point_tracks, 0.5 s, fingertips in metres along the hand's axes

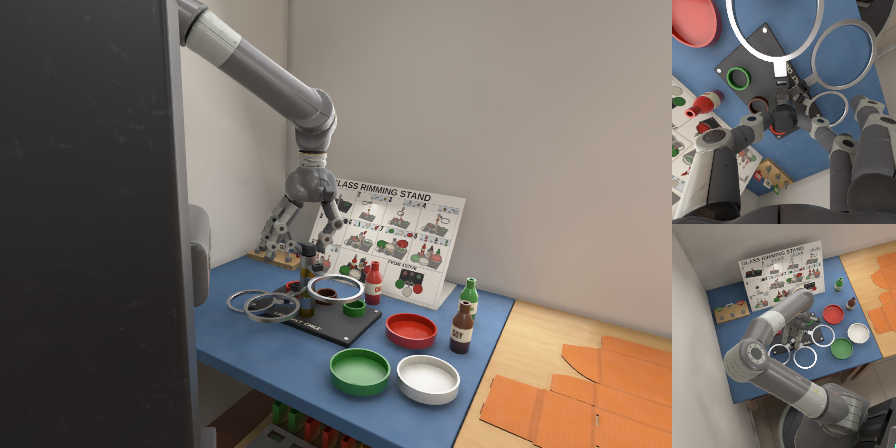R -60 45 923, -5 95 29, -93 6 -36, 29, tips 0 -27 175, 30 95 176, 0 25 178, -30 94 176. Base. Camera 499, 5 -96 -29
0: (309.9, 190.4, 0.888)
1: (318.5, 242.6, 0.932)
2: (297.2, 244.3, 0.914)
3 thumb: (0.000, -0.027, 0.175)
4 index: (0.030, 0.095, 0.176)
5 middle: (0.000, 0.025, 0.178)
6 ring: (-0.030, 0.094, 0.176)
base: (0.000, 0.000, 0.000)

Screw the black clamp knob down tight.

0: (310.1, 189.9, 0.889)
1: (320.3, 243.3, 0.925)
2: (296.3, 242.5, 0.922)
3 thumb: (0.000, -0.030, 0.176)
5 middle: (0.000, 0.028, 0.178)
